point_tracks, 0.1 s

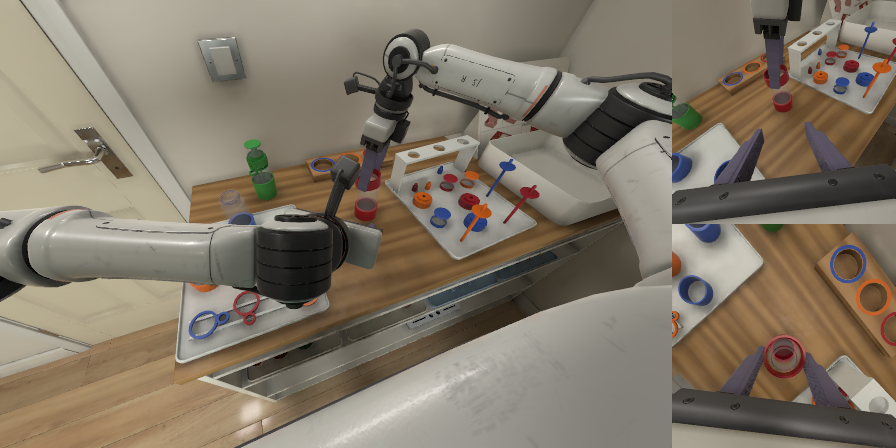R 84 -118 568, -12 61 79, 49 -65 58, 66. L 28 2 440, 24 -10 97, 95 24 -21, 70. Base. Head -20 49. Camera 1342, 0 -66 -75
0: (381.5, 133.0, 0.473)
1: (361.1, 186.1, 0.543)
2: (374.7, 168.0, 0.592)
10: (334.2, 232.9, 0.324)
11: (371.7, 229.9, 0.430)
12: (327.5, 218.7, 0.449)
base: (0.000, 0.000, 0.000)
head: (-0.351, 0.849)

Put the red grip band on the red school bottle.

0: (382.2, 135.5, 0.476)
1: (362.2, 187.3, 0.548)
2: (374.9, 170.3, 0.594)
10: (334.1, 232.7, 0.324)
11: (371.9, 229.9, 0.430)
12: (327.5, 218.6, 0.449)
